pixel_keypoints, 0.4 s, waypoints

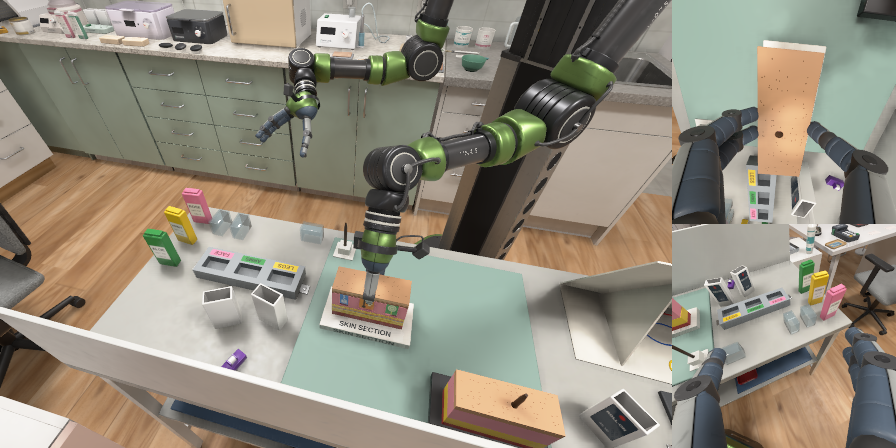R -144 -217 874, -47 88 -8, -82 -40 41, 126, tips 0 -75 146, 12 74 147, -12 74 147. L 72 116 638, 0 70 71, -25 69 -68, 51, tips 0 34 145, 12 -34 147, -12 -34 147. Base. Camera 660, 0 -71 -70

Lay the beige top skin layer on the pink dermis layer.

R467322500i500500500m500500500 L541526501532611496538564503t500503500i500498500m500498500 B500500500
